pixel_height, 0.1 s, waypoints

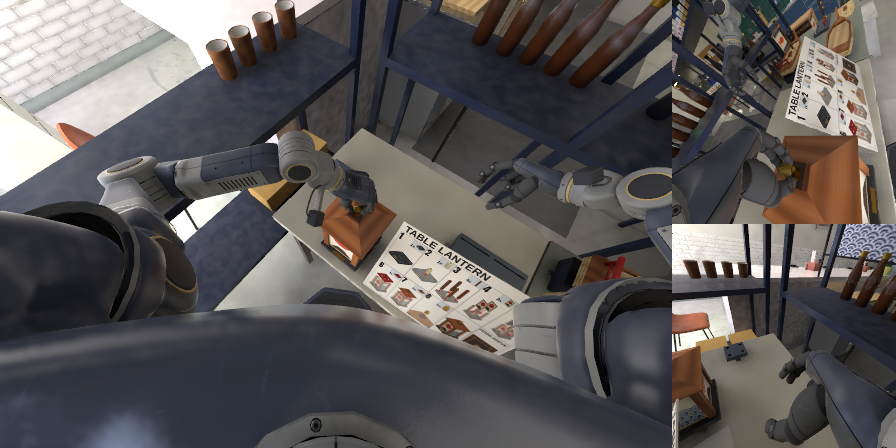R 369 474 285, -50 87 -2, -4 0 100, 58, tips 15 10 125, 24 83 125, 7 83 125, -10 40 66, -21 39 60. L 54 521 263, 4 100 8, -100 4 -1, 13, tips 15 -34 124, 24 -62 125, 6 -61 125, -10 -43 56, -22 -42 51. Base. Head 8 67. Camera 806, 0 92 39, 100 0 0

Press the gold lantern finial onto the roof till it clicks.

R487191333t500500500i500501500m500500500r500500499l500500500 L356208282500500500487t501488496i500504498m500508496r500500500l500500500 B500500500 E497497
